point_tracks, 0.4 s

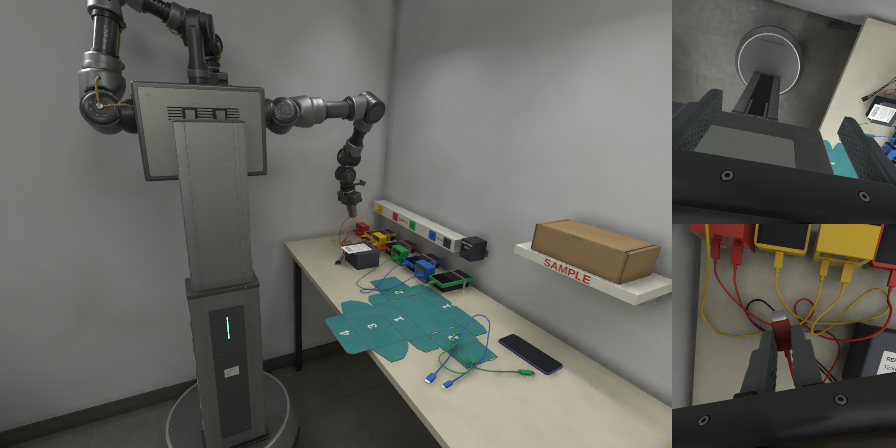R 79 -46 1636, 18 83 52, 73 24 -64, 15. L -452 -430 1264, -3 95 32, 91 -11 41, 110. Base. Camera 653, 3 -95 -32
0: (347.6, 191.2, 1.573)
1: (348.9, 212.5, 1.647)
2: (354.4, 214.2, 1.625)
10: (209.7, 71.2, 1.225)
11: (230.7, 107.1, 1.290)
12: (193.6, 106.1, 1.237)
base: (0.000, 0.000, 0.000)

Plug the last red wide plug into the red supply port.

0: (351.2, 190.5, 1.575)
1: (354.1, 212.3, 1.643)
2: (357.1, 213.3, 1.629)
10: (209.5, 71.3, 1.225)
11: (230.5, 107.2, 1.290)
12: (193.5, 106.2, 1.237)
base: (0.000, 0.000, -0.001)
